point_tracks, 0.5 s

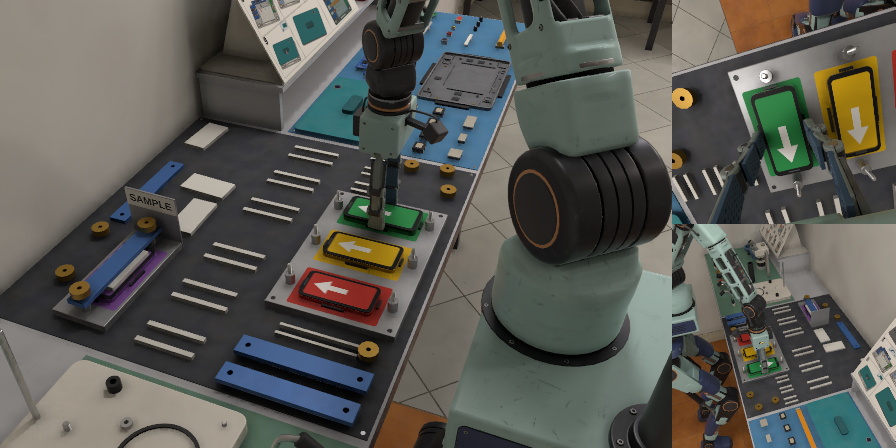R 78 -31 1102, 0 78 62, -37 58 -73, 56. Base. Camera 1477, 0 -79 -62
0: (386.1, 140.9, 1.027)
1: (389.8, 191.3, 1.129)
2: (374.9, 217.5, 1.074)
base: (0.000, 0.000, 0.000)

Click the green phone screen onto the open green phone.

0: (386.1, 141.7, 1.028)
1: (391.2, 189.6, 1.136)
2: (373.4, 220.9, 1.069)
